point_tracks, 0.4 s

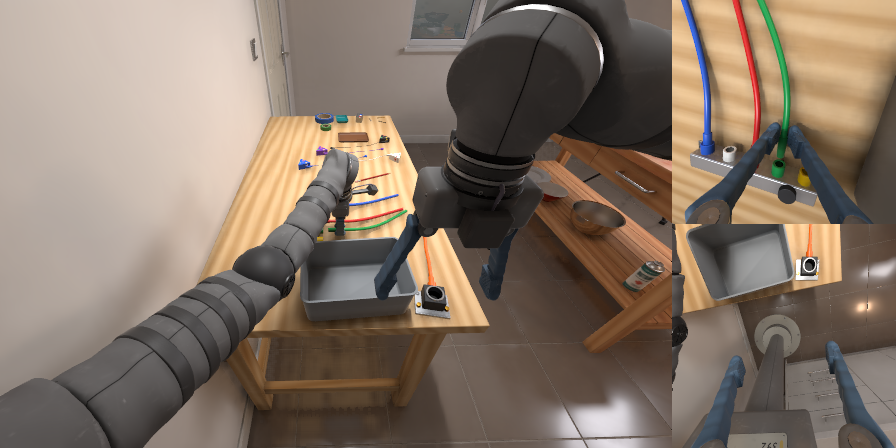R 129 80 350, 0 75 66, 100 0 0, 124. L 13 14 864, 2 60 80, 3 80 -60, 12. Camera 614, 0 -75 -66
0: (464.3, 212.4, 0.271)
1: (379.0, 284.6, 0.350)
2: (490.6, 284.7, 0.350)
10: (338.9, 202.4, 0.768)
11: (339.2, 231.6, 0.854)
12: (338.8, 223.4, 0.873)

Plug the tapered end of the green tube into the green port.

0: (464.4, 212.4, 0.271)
1: (379.1, 284.6, 0.350)
2: (490.7, 284.7, 0.350)
10: (335.5, 203.0, 0.768)
11: (336.4, 230.5, 0.857)
12: (336.3, 225.4, 0.869)
